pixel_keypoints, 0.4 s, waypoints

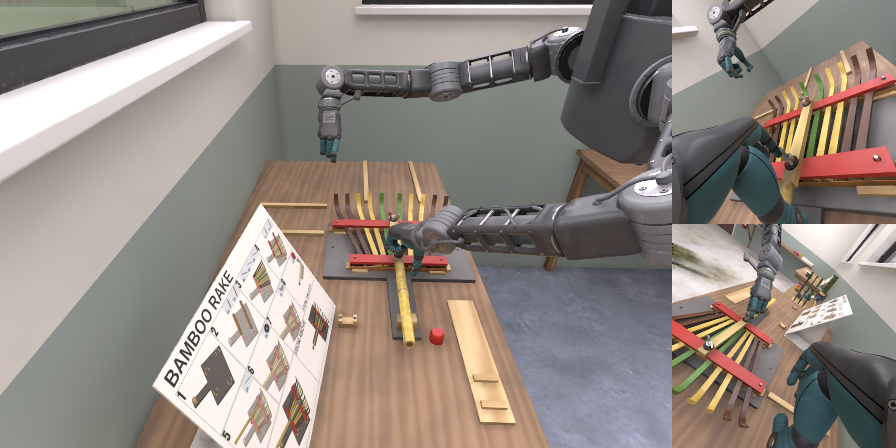R -5 -187 1172, 1 84 54, -4 54 -84, 25, tips 16 19 106, 16 75 108, 6 43 74, -10 40 66. L 162 83 981, -9 73 68, 46 64 -62, 53, tips 15 0 124, 13 -93 125, 7 -44 74, -10 -40 66. Base. Camera 650, 0 -84 -54

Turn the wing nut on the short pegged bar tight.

R497342500497397503497408497t500500500i500500500m500500500r500500500 L585492510584563507565529511t500500500i502496500m500500500r500500499 B500500500
